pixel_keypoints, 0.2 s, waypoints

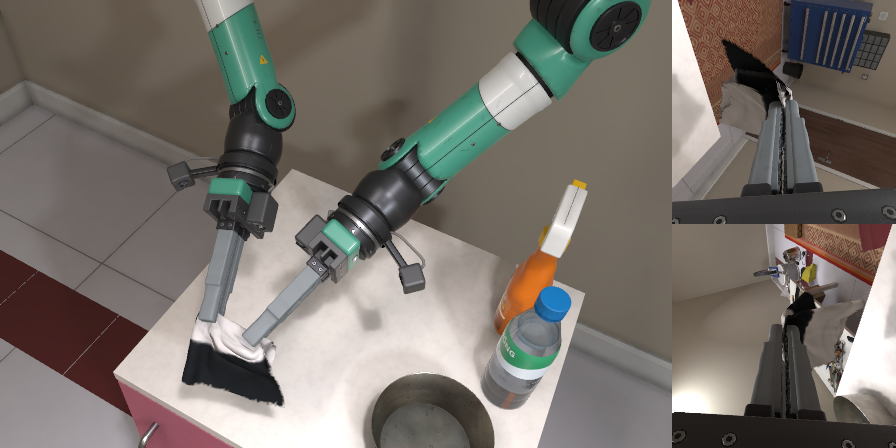R -130 92 647, -18 93 -34, 26 37 89, 3. L -82 113 634, -69 70 -19, -2 -27 -96, 3. Base. Camera 1451, 7 -67 -74

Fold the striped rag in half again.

R403479505370625492381637498 L498542503417660498419664491 B500500500
